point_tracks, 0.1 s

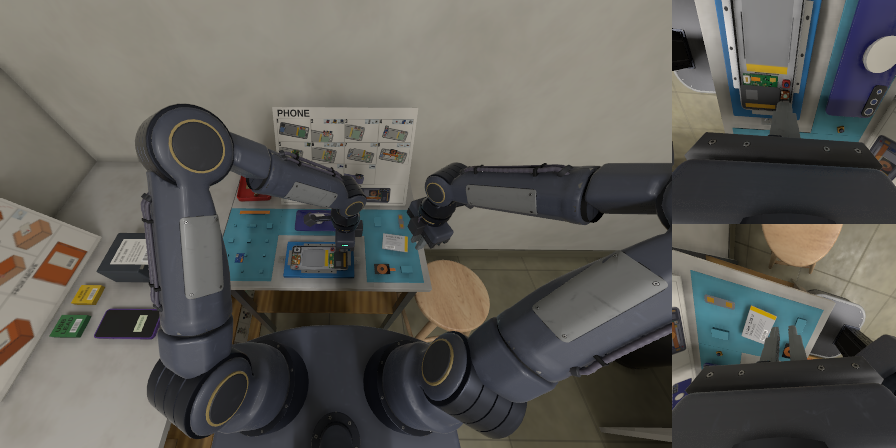R 217 48 675, 0 56 83, 35 78 -52, 13. L 23 64 733, 0 56 83, 1 -83 56, 0. Base. Head 0 56. Camera 1444, 0 -56 -83
0: (431.1, 214.8, 0.576)
1: (413.6, 236.2, 0.684)
2: (420.0, 246.2, 0.667)
10: (344.2, 221.9, 0.633)
11: (342.9, 242.2, 0.739)
12: (343.0, 248.3, 0.727)
base: (0.000, 0.000, 0.000)
head: (0.000, 0.977)

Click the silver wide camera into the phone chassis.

0: (430.9, 214.8, 0.576)
1: (413.5, 236.2, 0.684)
2: (419.9, 246.2, 0.667)
10: (343.9, 223.4, 0.640)
11: (342.7, 243.2, 0.745)
12: (342.7, 249.4, 0.734)
